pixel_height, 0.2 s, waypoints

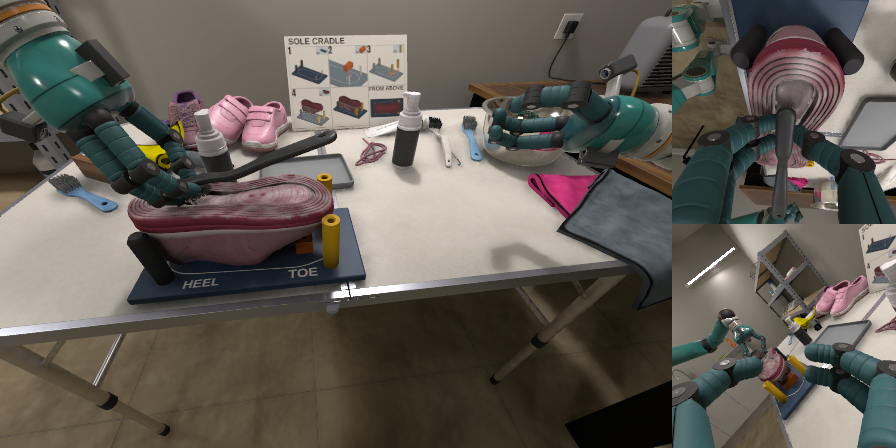R 204 111 336, -96 -4 28, 19 64 74, 37, tips 0 -28 130, 12 26 131, -12 26 131. L -175 163 254, 45 89 2, -11 3 99, 10, tips 0 15 145, 12 -12 146, -12 -13 146. Base. Head -6 41. Camera 294, 0 66 75, 100 0 0

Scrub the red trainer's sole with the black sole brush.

R497113183500500500501t500500500i500500500m500500500 L180184131501503484490t500479490i500516494m500517492 B500500500
